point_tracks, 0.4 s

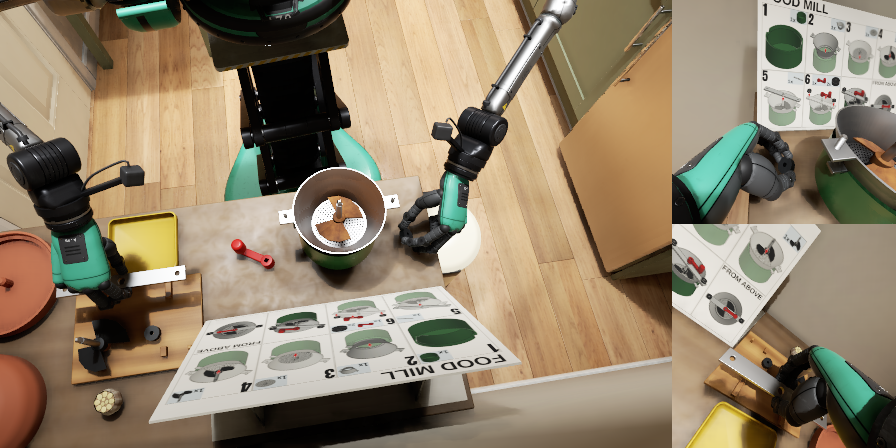R -344 91 720, 0 39 92, 15 91 -39, 19, tips 15 29 124, 24 63 125, 6 63 125, -10 43 56, -22 42 51. L 130 16 817, -67 44 60, -27 -90 35, 15, tips 15 -32 124, 23 -61 124, 5 -65 124, -10 -43 56, -22 -42 51. Base. Camera 800, 0 -36 -93
0: (81.0, 255.6, 0.609)
1: (120.2, 268.5, 0.727)
2: (119.4, 291.8, 0.712)
3: (0.015, 0.029, 0.124)
4: (0.024, 0.063, 0.125)
5: (0.006, 0.063, 0.125)
6: (-0.010, 0.043, 0.056)
7: (-0.022, 0.042, 0.051)
10: (462.2, 200.8, 0.745)
11: (403.5, 223.0, 0.823)
12: (409.9, 240.6, 0.810)
13: (0.015, -0.032, 0.124)
14: (0.023, -0.061, 0.124)
15: (0.005, -0.065, 0.124)
16: (-0.010, -0.043, 0.056)
17: (-0.022, -0.042, 0.051)
base: (0.000, 0.000, 0.000)

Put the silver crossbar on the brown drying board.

0: (95.7, 266.9, 0.656)
1: (130.1, 281.7, 0.771)
2: (129.7, 295.4, 0.761)
3: (0.017, 0.046, 0.118)
4: (0.023, 0.055, 0.122)
5: (0.006, 0.055, 0.122)
10: (462.4, 200.8, 0.745)
11: (404.9, 226.7, 0.820)
12: (408.6, 236.8, 0.813)
13: (0.014, -0.048, 0.118)
14: (0.023, -0.058, 0.124)
15: (0.005, -0.052, 0.119)
16: (-0.011, -0.042, 0.056)
